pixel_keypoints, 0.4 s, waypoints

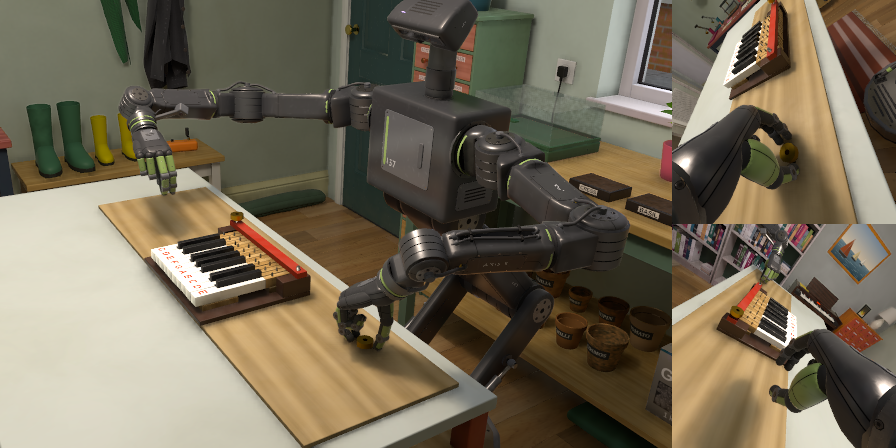R -382 -80 1561, 11 98 17, 45 10 -88, 30, tips 15 24 124, 24 69 125, 6 69 125, -10 41 66, -22 39 60. L 50 195 1193, -3 92 39, 80 26 -54, 36, tips 15 -21 125, 24 -72 126, 6 -72 125, -10 -41 66, -21 -39 60. Base. Camera 675, 4 -92 -40

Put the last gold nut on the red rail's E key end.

R322366500327444498333446502t499501500i500500500m500500500r500500499l500500500 L532576500539675503518662498t500494500i500507500m500505500r500500499l500500500 B500500500
